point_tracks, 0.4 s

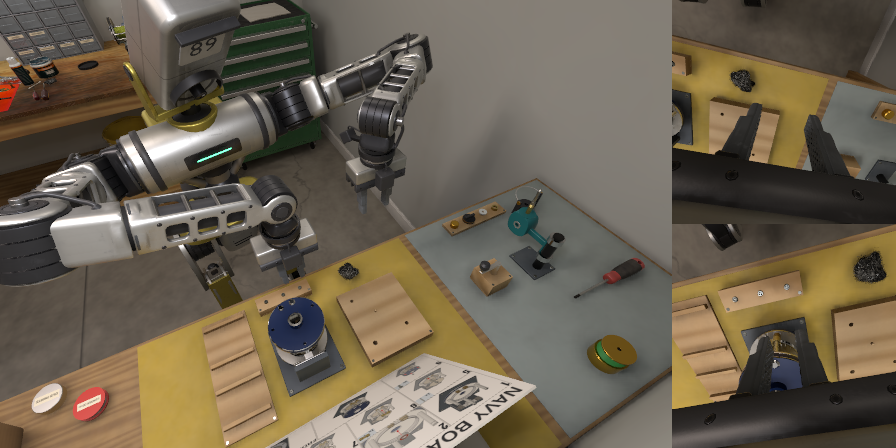R -89 101 661, 5 67 74, 90 -35 25, 25. L 84 -46 712, 5 66 75, 90 -36 25, 46. Base. Camera 692, -5 -66 -75
0: (281.7, 234.9, 0.572)
1: (281.4, 276.7, 0.655)
2: (301.8, 268.3, 0.667)
10: (375.3, 158.0, 0.622)
11: (385.7, 197.1, 0.721)
12: (359.8, 207.2, 0.704)
base: (0.000, 0.000, 0.000)

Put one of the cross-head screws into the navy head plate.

0: (287.6, 244.2, 0.647)
1: (287.9, 279.8, 0.732)
2: (303.7, 273.2, 0.742)
10: (375.3, 158.1, 0.622)
11: (385.8, 197.2, 0.721)
12: (359.8, 207.3, 0.704)
